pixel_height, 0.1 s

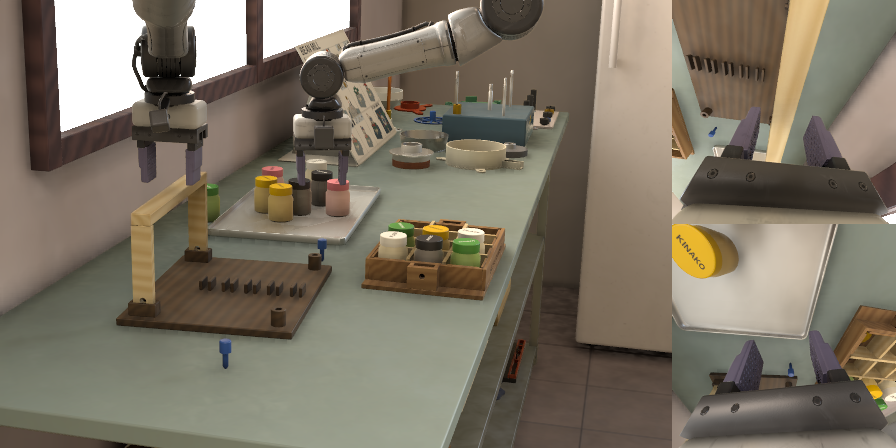R -17 431 1863, 1 100 0, 100 -1 9, 58. L -229 360 1559, 0 100 0, -98 0 18, 55. Base. Camera 539, 0 27 96, 100 -2 0

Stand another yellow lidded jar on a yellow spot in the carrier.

R304169110500512501500 L170172179 B500500500
